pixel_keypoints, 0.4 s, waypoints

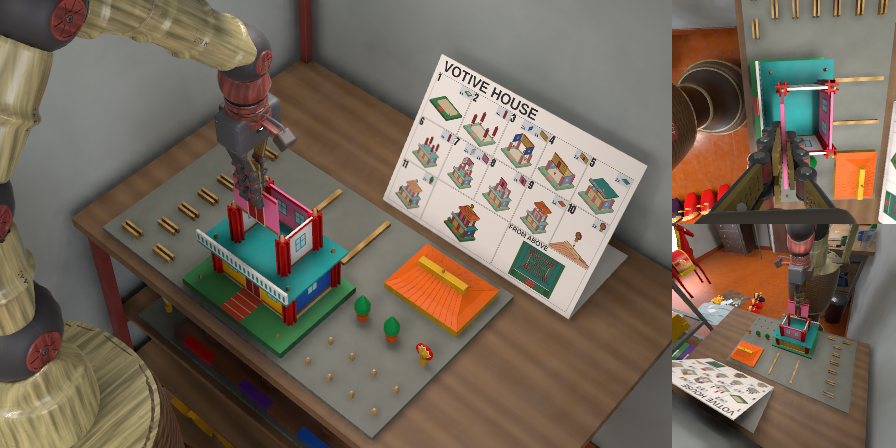R -127 -51 1645, 1 67 75, 67 -56 49, 3. Base. Camera 1461, 0 -66 -75

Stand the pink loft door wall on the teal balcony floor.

R415394518416479517424469516 B500500500
